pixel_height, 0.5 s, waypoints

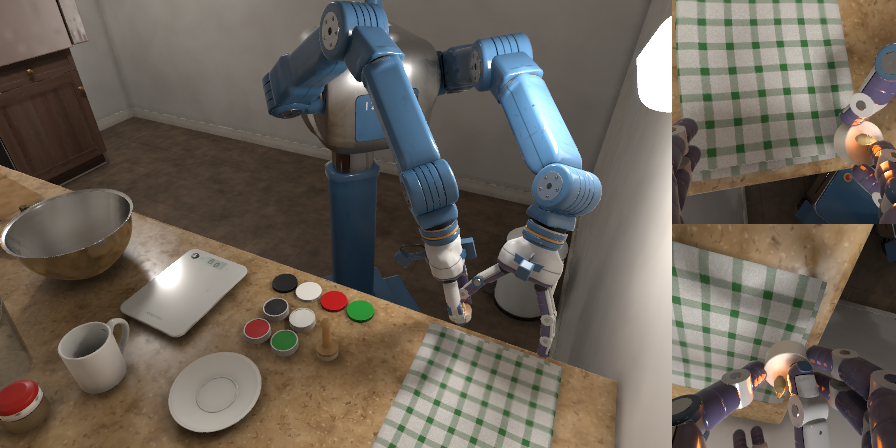R 193 568 538, 29 95 -15, 21 9 97, 29, tips 0 -21 145, 12 25 146, -12 24 147. L 253 567 504, -32 91 -26, -78 -10 62, 126, tips 0 76 145, 12 -74 147, -12 -74 147. Camera 658, -2 58 81, 100 3 0

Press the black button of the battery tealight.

R458307093500500500485t500516495i500486496m500484496 L519297129498500499500t500498501
